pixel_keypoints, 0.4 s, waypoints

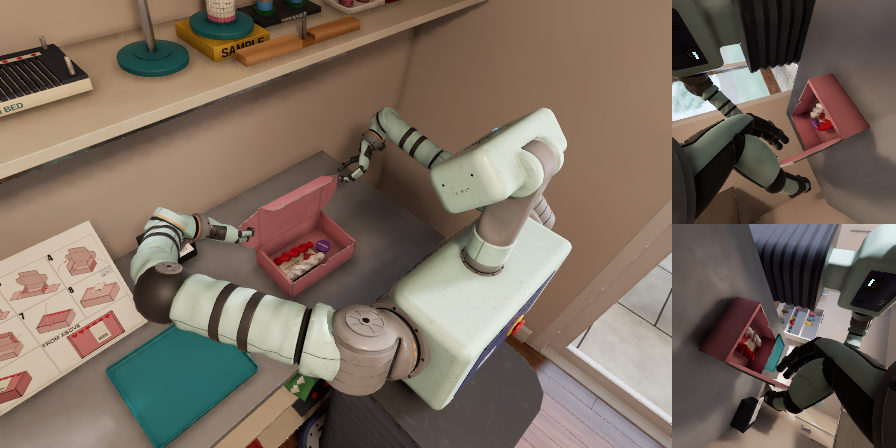R 19 -152 1253, -85 42 31, 14 76 -64, 29, tips 13 19 104, 18 60 105, 3 61 105. L -253 16 1059, 9 -15 98, -97 -24 5, 51, tips 13 -6 105, 17 -70 105, 3 -70 106. Base. Camera 1017, 10 -67 -73

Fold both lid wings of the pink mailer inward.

R533405503497423505499443500t500498500i500500500m500500500 L392519531398503527416510528t500489500i500508500m500510500 B500500500
